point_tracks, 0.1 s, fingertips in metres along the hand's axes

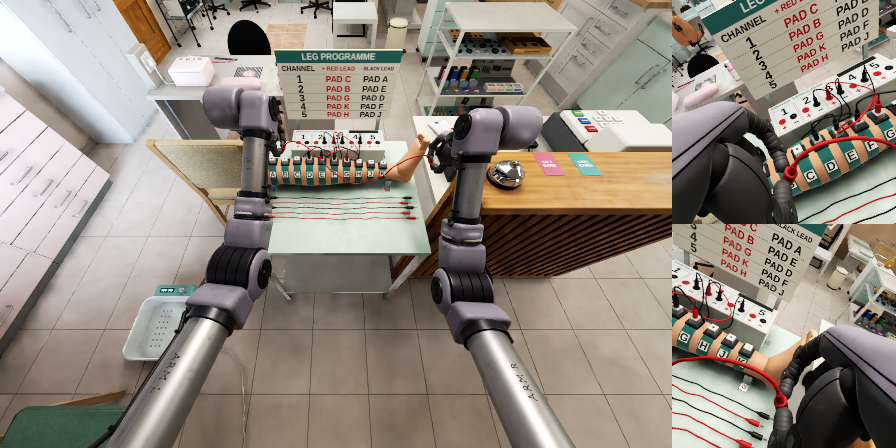R 268 -161 625, -20 53 83, 5 -84 54, 0, tips 16 35 108, 22 57 110, 5 45 63, -12 43 56, -28 40 51. L -161 -212 656, 20 53 82, 3 84 -55, 0, tips 15 -39 108, 22 -60 109, 5 -45 63, -12 -43 56, -28 -40 51. Base. Head 0 60. Camera 1579, 0 -50 -87
0: (459.4, 127.5, 0.526)
1: (431.7, 167.8, 0.620)
2: (430.4, 162.7, 0.631)
3 thumb: (0.016, 0.035, 0.108)
4 index: (0.022, 0.057, 0.110)
5 middle: (0.005, 0.045, 0.063)
6 ring: (-0.012, 0.043, 0.056)
7 little: (-0.028, 0.040, 0.051)
10: (260.8, 112.1, 0.557)
11: (279.8, 152.9, 0.650)
12: (280.5, 148.4, 0.661)
13 thumb: (0.015, -0.039, 0.108)
14 index: (0.022, -0.060, 0.109)
15 middle: (0.005, -0.045, 0.063)
16 ring: (-0.012, -0.043, 0.056)
17 little: (-0.028, -0.040, 0.051)
base: (0.000, 0.000, 0.000)
head: (0.002, 1.048)

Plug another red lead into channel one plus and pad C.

0: (459.5, 127.5, 0.526)
1: (431.8, 167.8, 0.620)
2: (430.5, 162.7, 0.631)
3 thumb: (0.017, 0.039, 0.107)
4 index: (0.022, 0.052, 0.107)
5 middle: (0.005, 0.045, 0.064)
6 ring: (-0.012, 0.042, 0.057)
7 little: (-0.028, 0.040, 0.052)
10: (260.8, 112.3, 0.558)
11: (279.8, 153.0, 0.651)
12: (280.5, 148.5, 0.662)
13 thumb: (0.016, -0.044, 0.106)
14 index: (0.022, -0.057, 0.108)
15 middle: (0.005, -0.044, 0.063)
16 ring: (-0.012, -0.042, 0.056)
17 little: (-0.027, -0.039, 0.051)
head: (0.005, 1.048)
